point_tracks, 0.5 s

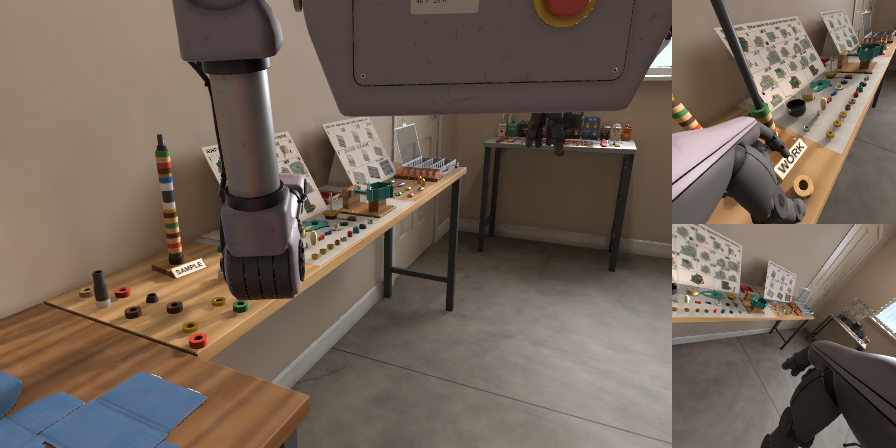R 412 -154 930, 2 95 30, 0 -30 95, 96, tips 15 -12 123, 26 105 124, 5 106 125, -16 106 122, -40 102 103. L -123 68 1071, 36 83 42, 50 21 -84, 35, tips 15 -12 124, 24 -81 126, 5 -44 74, -11 -40 66, -27 -38 60. Base. Camera 445, -2 -95 -30
0: (552.1, 80.7, 0.895)
1: (558.3, 149.0, 0.875)
2: (533.4, 140.6, 0.986)
3: (0.015, -0.012, 0.123)
4: (0.026, 0.105, 0.124)
5: (0.005, 0.106, 0.125)
6: (-0.016, 0.106, 0.122)
7: (-0.040, 0.102, 0.103)
10: (257.7, 208.1, 1.020)
11: (285.4, 256.4, 1.047)
12: (275.5, 249.9, 1.094)
13: (0.015, -0.012, 0.124)
14: (0.024, -0.081, 0.126)
15: (0.005, -0.044, 0.074)
16: (-0.011, -0.040, 0.066)
17: (-0.027, -0.038, 0.060)
base: (0.000, 0.000, 0.000)

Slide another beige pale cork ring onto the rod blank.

0: (552.1, 80.8, 0.894)
1: (558.2, 149.1, 0.875)
2: (533.3, 140.7, 0.986)
10: (264.4, 216.2, 1.028)
11: (291.8, 263.9, 1.055)
12: (281.7, 257.2, 1.102)
16: (-0.011, -0.040, 0.065)
17: (-0.027, -0.038, 0.059)
